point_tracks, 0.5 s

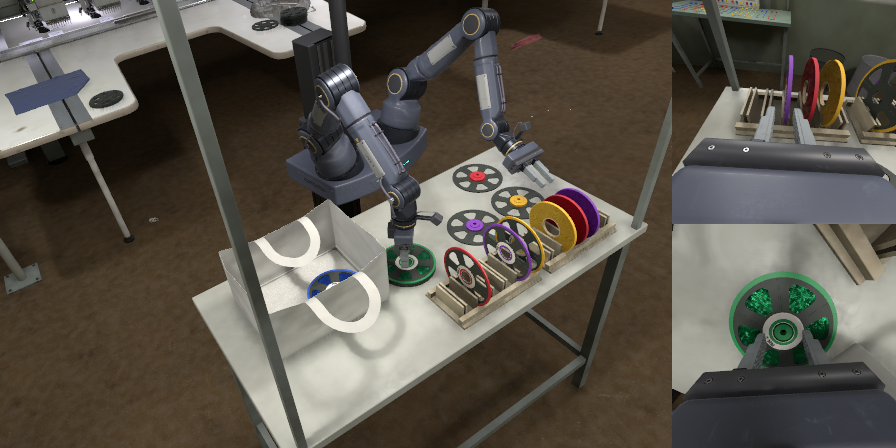R 196 90 1488, 11 76 63, -17 64 -75, 52. L 606 -125 1532, 54 74 -40, -84 42 -35, 26. Base. Camera 1051, -11 -76 -63
0: (403.4, 222.4, 1.412)
1: (405.5, 246.4, 1.515)
2: (403.8, 264.1, 1.461)
10: (516.4, 151.2, 1.580)
11: (539.0, 182.8, 1.524)
12: (550.0, 176.7, 1.540)
base: (0.000, 0.000, 0.000)

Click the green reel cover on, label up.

0: (403.8, 229.9, 1.431)
1: (406.2, 253.3, 1.534)
2: (404.5, 270.9, 1.480)
10: (516.5, 151.0, 1.580)
11: (539.1, 182.5, 1.524)
12: (550.0, 176.4, 1.540)
